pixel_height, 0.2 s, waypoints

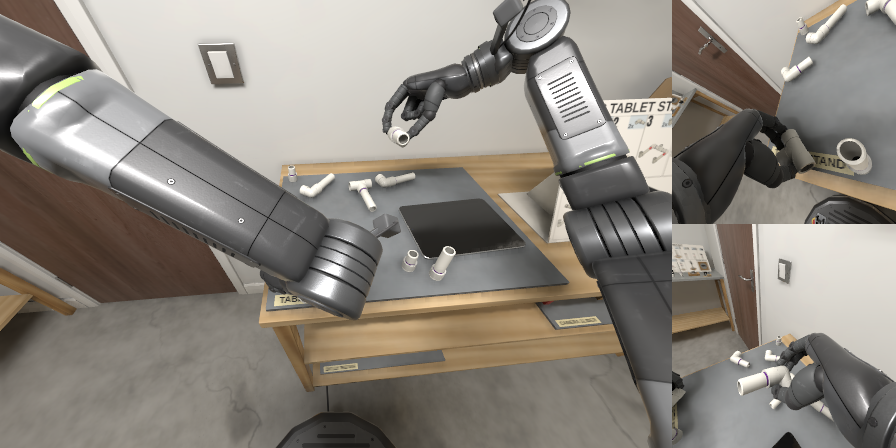R 122 184 442, -47 84 -27, -66 -13 74, 27, tips 15 26 124, 23 67 125, 6 68 125, -10 43 56, -22 42 51. L -57 367 203, 0 100 0, 66 0 -75, 31, tips 14 -21 124, 25 -72 126, 6 -62 123, -10 -40 58, -21 -40 53. Base. Head 0 35. Camera 409, 0 71 71, 100 0 0

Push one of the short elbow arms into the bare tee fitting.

R397131225500502500485t502522493i499489497m500490497r500500500l501499500 L301278076500500500487t502492499i498508499m500498502r499497499l500499499 E499501
